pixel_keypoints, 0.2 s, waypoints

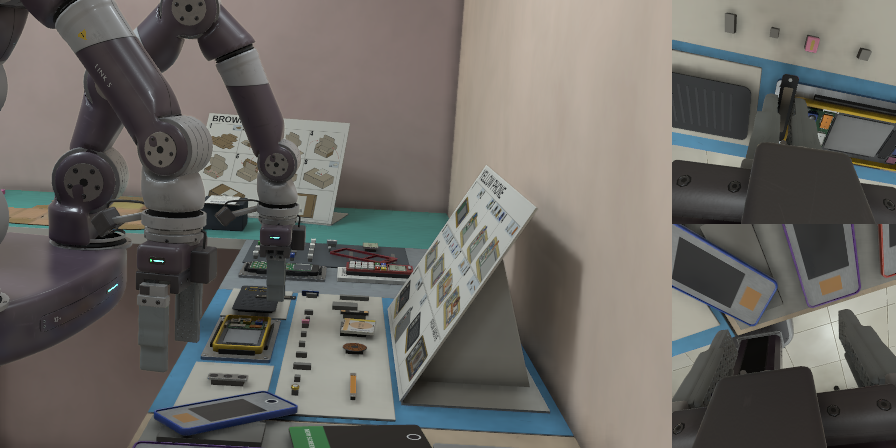R -185 136 1008, -5 98 19, -18 18 -97, 94. L -101 114 1503, -4 97 25, -2 25 -97, 13. Base. Camera 455, 5 -98 -19

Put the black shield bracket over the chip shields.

R338523500353656500317702500 L424508478421616480422608478 B500500500
